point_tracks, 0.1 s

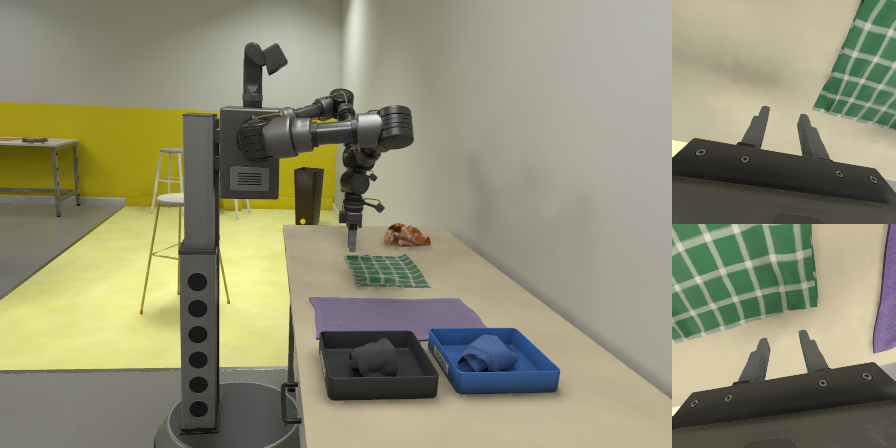R 51 71 1764, -4 97 22, 6 22 -97, 41. L 60 -47 2102, -4 97 22, 14 23 -96, 40. Base. Camera 1385, 5 -97 -22
0: (352.5, 208.7, 1.737)
1: (349.9, 242.6, 1.794)
2: (351.5, 247.6, 1.734)
10: (352.0, 179.9, 2.075)
11: (351.8, 212.4, 2.073)
12: (349.2, 209.2, 2.131)
base: (0.000, 0.000, 0.000)

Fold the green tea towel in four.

0: (352.8, 206.2, 1.746)
1: (350.0, 240.0, 1.803)
2: (351.8, 244.9, 1.743)
10: (351.8, 179.9, 2.075)
11: (351.6, 212.4, 2.073)
12: (348.9, 209.2, 2.131)
